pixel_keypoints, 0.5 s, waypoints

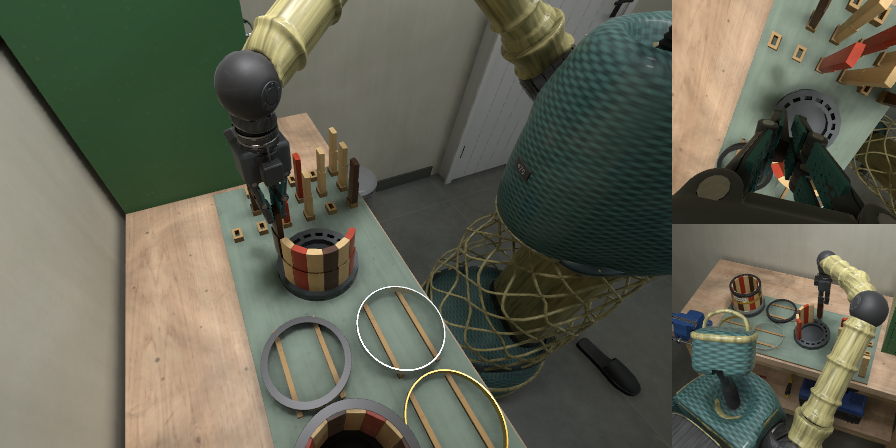R -121 -33 611, -2 65 76, 86 -38 34, 13. Base. Camera 653, 1 -65 -76

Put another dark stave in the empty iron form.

R429417524432494524445487517 B500500500
